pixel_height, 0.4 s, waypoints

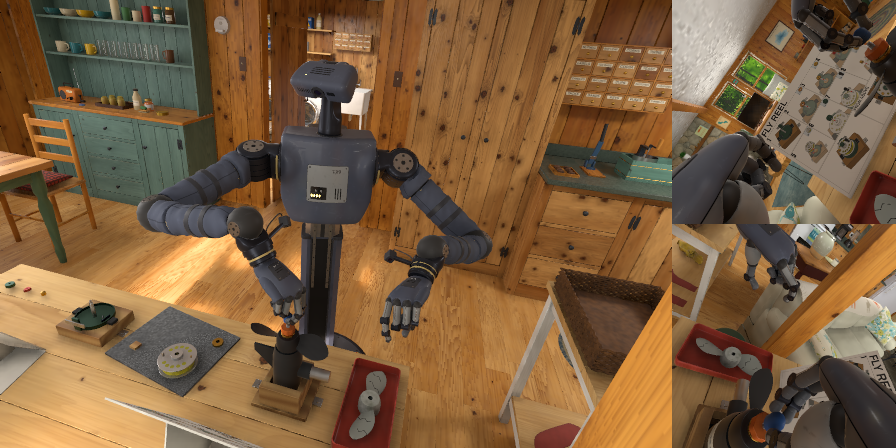R -68 550 617, 0 100 0, 82 0 -57, 12, tips 16 31 125, 24 59 126, 6 56 126, -10 43 56, -22 42 51. L 169 563 581, -5 86 -51, 65 42 64, 40, tips 16 -9 115, 15 -84 117, 6 -43 74, -10 -40 66, -21 -39 59. Base. Camera 806, 3 46 89, 100 -7 0

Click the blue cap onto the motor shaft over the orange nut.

R287318246500500500488t500516495i499493498m499491496r500499500l500500500 L396336243500500500501t500500500i500500500m500500500r500500500l500500500 B500500500
